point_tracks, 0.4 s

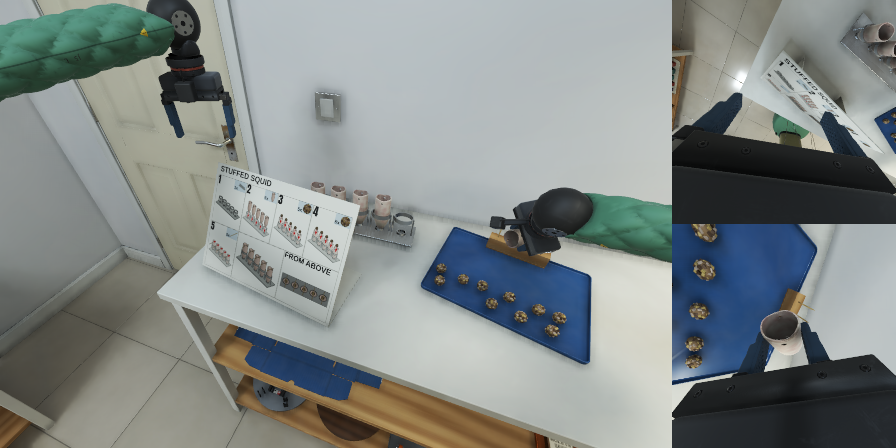R 452 33 725, 23 26 94, -15 -94 30, 44. L -298 -212 676, 0 78 63, 100 0 0, 110. Base. Camera 637, 0 -77 -63
0: (539.3, 223.9, 0.612)
1: (523.0, 249.1, 0.716)
2: (514.3, 224.1, 0.735)
10: (188.4, 73.0, 0.600)
11: (233.1, 130.5, 0.676)
12: (176.4, 130.4, 0.676)
base: (0.000, 0.000, 0.000)

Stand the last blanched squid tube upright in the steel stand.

0: (520.7, 215.0, 0.624)
1: (501.0, 237.7, 0.733)
2: (501.8, 216.6, 0.744)
10: (188.3, 73.0, 0.600)
11: (233.1, 130.5, 0.675)
12: (176.4, 130.5, 0.675)
